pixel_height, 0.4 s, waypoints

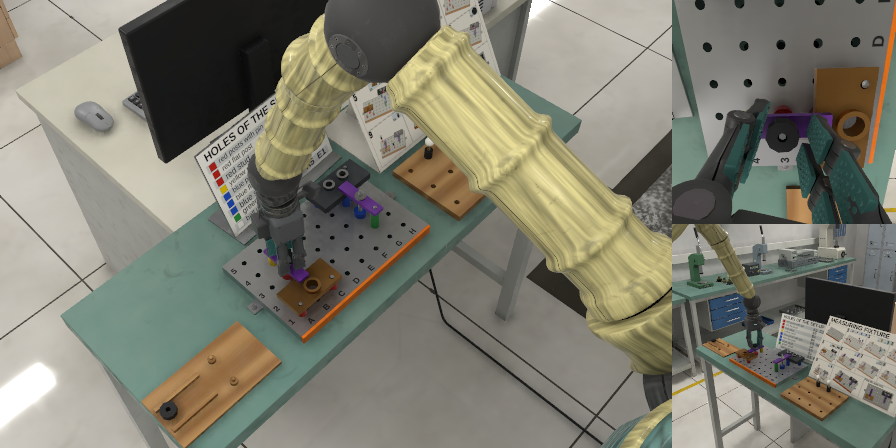R -122 1125 800, -1 100 0, 45 1 -89, 38. Camera 1212, -2 79 61, 100 3 0

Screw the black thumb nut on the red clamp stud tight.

R284253086500478499501
